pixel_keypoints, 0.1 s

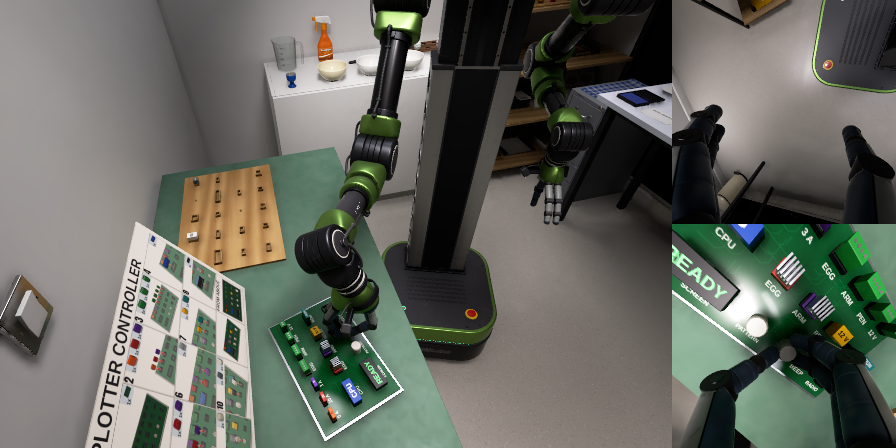R 23 221 796, -11 73 67, -98 -19 4, 10, tips 0 -13 143, 12 15 146, -12 14 146. L 602 -41 1111, -1 93 38, 15 -37 92, 126, tips 0 75 145, 12 -74 147, -12 -74 147. Base. Camera 1594, -4 -72 -69

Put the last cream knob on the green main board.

R518603501519659501502653501t500498500i500502500m500503500 L713418500695466500713491500
